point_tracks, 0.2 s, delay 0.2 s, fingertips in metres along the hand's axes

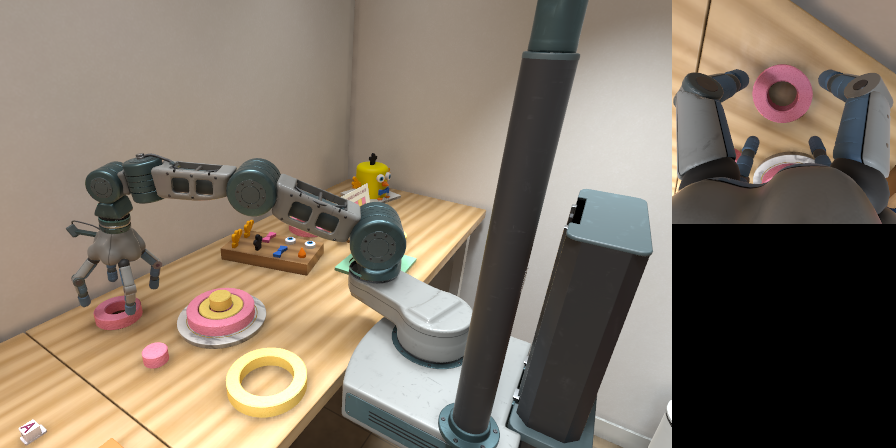R -485 151 939, -14 90 42, 77 -17 62, 121, tips 0 -70 157, 70 0 158, 0 70 158, -70 0 158. Base. Camera 609, 3 -91 -41
0: (115.9, 243.1, 0.889)
1: (84.5, 298.6, 0.896)
2: (152.6, 281.9, 0.983)
3 thumb: (0.000, -0.070, 0.157)
4 index: (0.070, 0.000, 0.158)
5 middle: (0.000, 0.070, 0.158)
6 ring: (-0.070, 0.000, 0.158)
base: (0.000, 0.000, 0.000)

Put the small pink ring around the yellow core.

0: (107.2, 248.2, 0.895)
1: (78.4, 304.2, 0.903)
2: (146.9, 286.0, 0.987)
3 thumb: (0.000, -0.070, 0.158)
